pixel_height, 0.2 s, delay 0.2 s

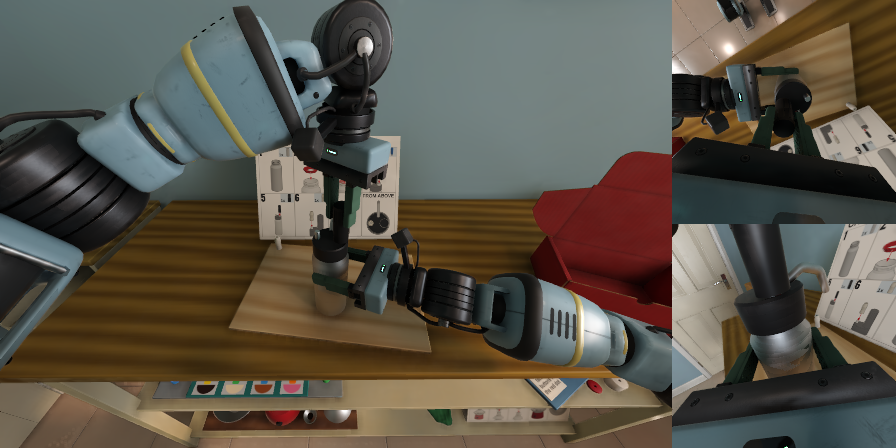R -14 328 293, -89 14 43, 43 1 90, 68. L 7 207 290, -3 100 -1, -76 -1 65, 26. Base. Head 0 38. Camera 464, 0 62 79, 100 0 0

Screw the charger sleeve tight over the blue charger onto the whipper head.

R328264135501500499494 L340212259500536501495
